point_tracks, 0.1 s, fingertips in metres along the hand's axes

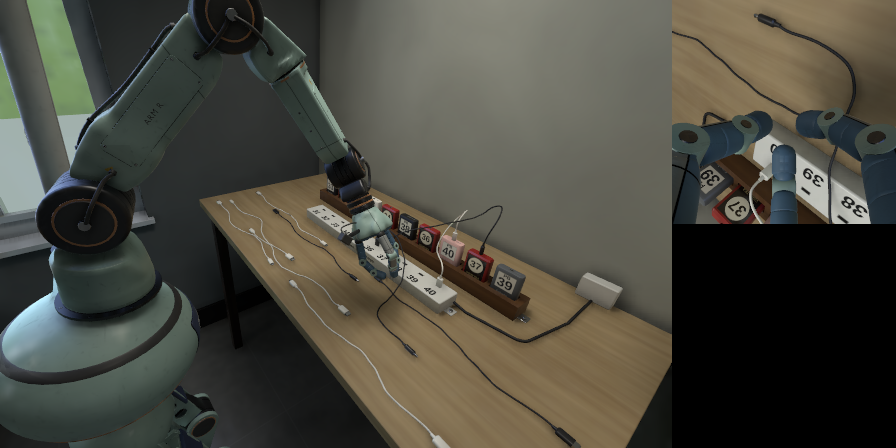R 121 106 728, 40 91 7, -25 4 97, 20, tips 0 -18 146, 16 9 146, -15 9 147. Base. Camera 556, 3 -88 -48
0: (367.6, 221.2, 0.720)
1: (392.2, 270.5, 0.709)
2: (385.0, 268.7, 0.748)
3 thumb: (0.000, -0.018, 0.146)
4 index: (0.016, 0.009, 0.146)
5 middle: (-0.015, 0.009, 0.147)
base: (0.000, 0.000, 0.000)

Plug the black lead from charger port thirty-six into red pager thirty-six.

0: (370.6, 230.8, 0.717)
1: (397.2, 280.2, 0.694)
2: (388.3, 280.3, 0.732)
3 thumb: (0.000, -0.018, 0.147)
4 index: (0.016, 0.009, 0.147)
